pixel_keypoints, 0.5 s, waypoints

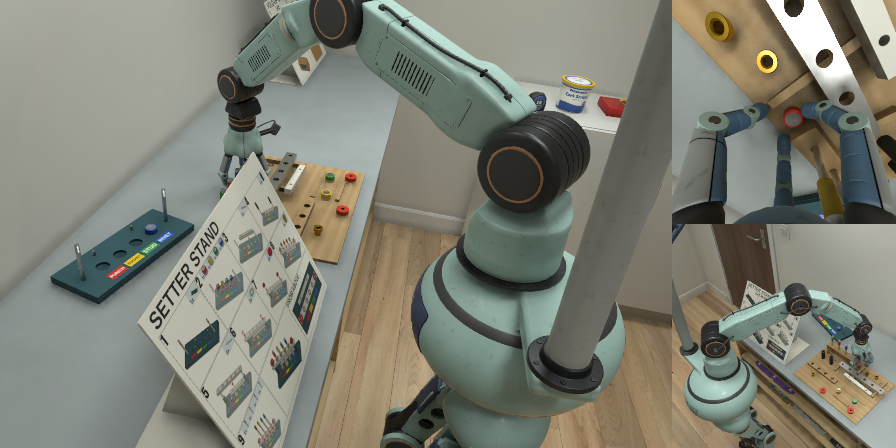R -218 -101 1297, -8 78 62, 19 62 -76, 44, tips 0 -29 147, 27 15 146, -26 15 146. Base. Camera 688, 10 -83 -56

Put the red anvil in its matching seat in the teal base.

R407370500407426497409445504t500510500i500499500m507496500 B500500500
